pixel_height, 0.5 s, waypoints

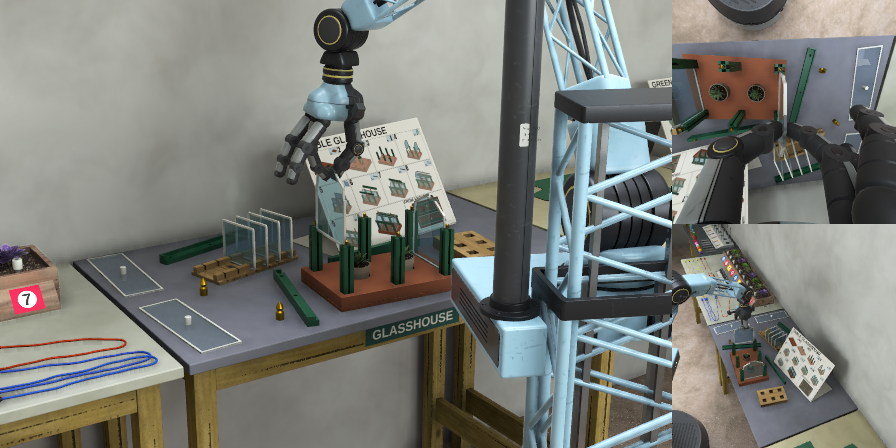R -14 527 1987, -8 100 -4, -89 -9 -44, 0, tips 0 -12 175, 30 94 176, 0 9 177, -30 94 176. Base. Camera 792, 0 31 95, 100 1 0

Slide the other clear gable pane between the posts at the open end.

R329193216500500500500t500512495i500500500m500481490r500500500
